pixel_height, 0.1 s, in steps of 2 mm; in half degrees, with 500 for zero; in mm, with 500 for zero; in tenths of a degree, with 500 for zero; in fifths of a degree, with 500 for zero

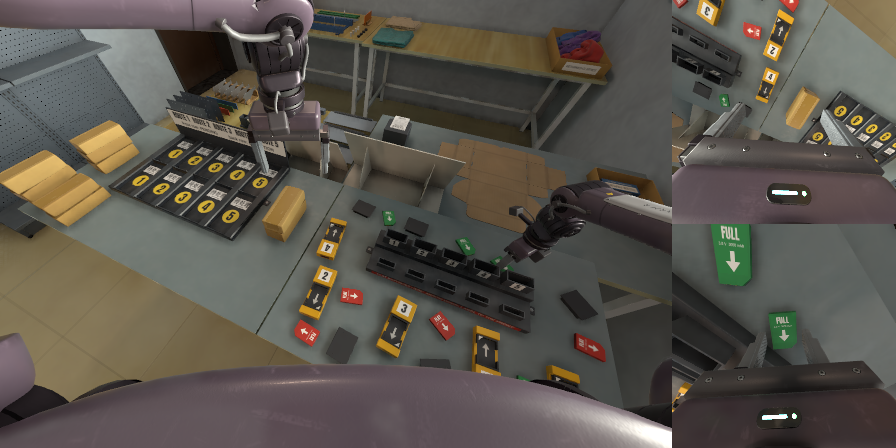R 526 661 337, 0 100 0, 90 0 43, 50. L -83 323 376, 0 100 0, -100 0 0, 110. Base. Head 0 54. Camera 1551, 0 81 58, 100 0 0

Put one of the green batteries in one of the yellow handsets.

R504263435500501500500 L294165614 B500500500
